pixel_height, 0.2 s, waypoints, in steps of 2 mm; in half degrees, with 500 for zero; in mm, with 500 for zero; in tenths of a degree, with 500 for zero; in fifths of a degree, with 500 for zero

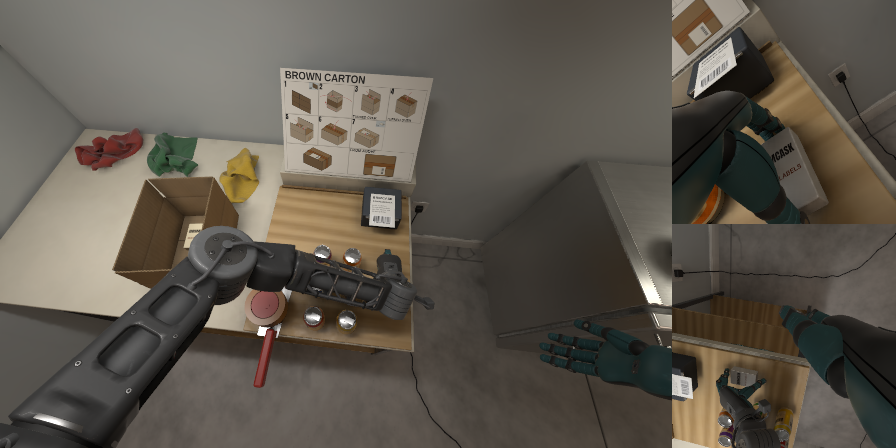R 361 469 64, -77 31 56, 30 95 -12, 30, tips 56 103 75, 27 143 97, 5 153 102, -18 145 97. L 153 771 233, 0 100 0, -11 0 -99, 96, tips 15 13 123, 24 -106 124, 6 -106 125, -10 -40 66. Base. Head 10 62. Camera 1597, 0 88 47, 100 0 0

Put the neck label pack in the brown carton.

R552321564500500500499t501500500i500500500m500500500r500501500 L387276413500500500500t500496501i500504501m500503500r500500499 B500500500
